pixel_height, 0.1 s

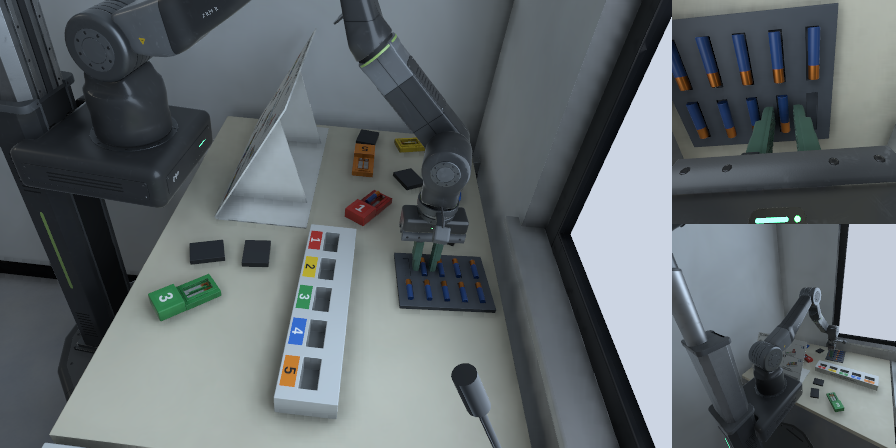R 201 654 681, 0 100 0, -100 0 1, 20. Base. Camera 675, 3 64 77, 100 -5 0

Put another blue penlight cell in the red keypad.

R423262020500500500480
